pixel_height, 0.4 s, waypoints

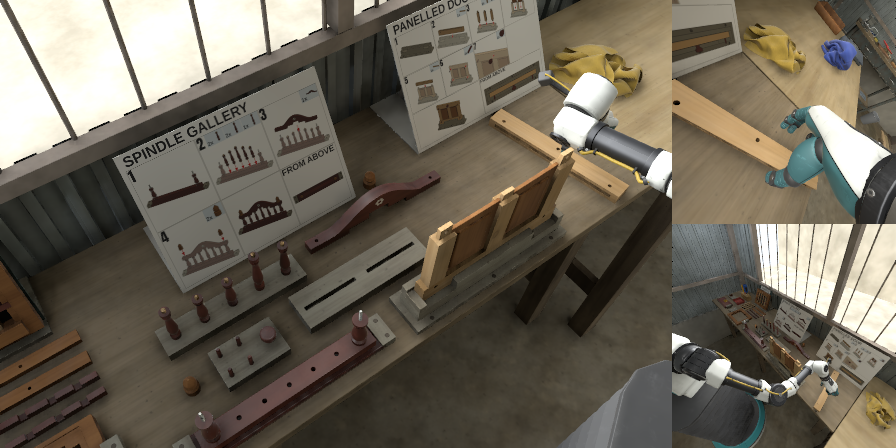R 522 976 904, -5 100 -5, 71 8 70, 73, tips 15 3 125, 24 91 126, 7 91 125, -10 40 66, -21 39 60. Base. Camera 1051, 0 82 58, 100 0 0

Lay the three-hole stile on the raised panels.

R571150046500500500491t500504500i500496500m500495500r500500500l500500500 B500500500
